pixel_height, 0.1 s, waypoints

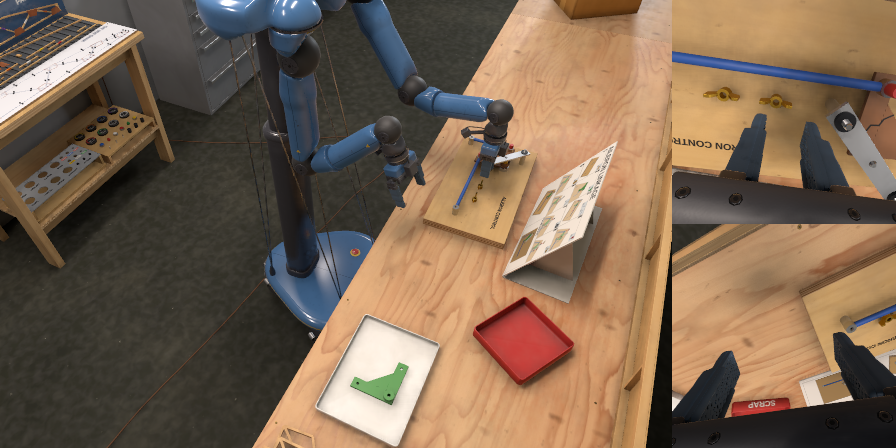R 182 1117 1128, 33 93 -14, 63 -10 77, 94. L 449 1180 1288, 0 100 0, 48 0 88, 36. Base. Camera 1286, -3 74 67, 100 3 0

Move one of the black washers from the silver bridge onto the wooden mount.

R410191169 L496160120500494500500 B500500500
